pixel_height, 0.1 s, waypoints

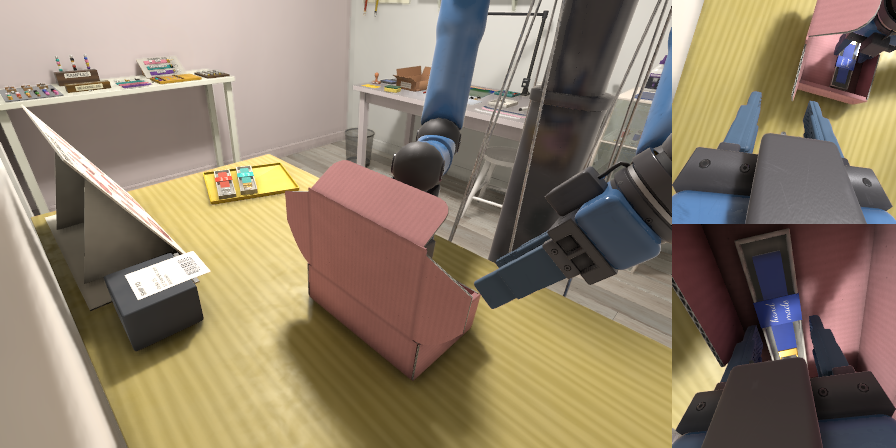R 115 435 506, -5 99 -9, -74 -10 -67, 56. L 167 228 285, -53 79 30, 64 14 75, 50. Base. Camera 467, 1 51 86, 100 -2 0

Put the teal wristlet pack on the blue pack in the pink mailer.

R399259096500500500506 L504277240500499500500 B500500500
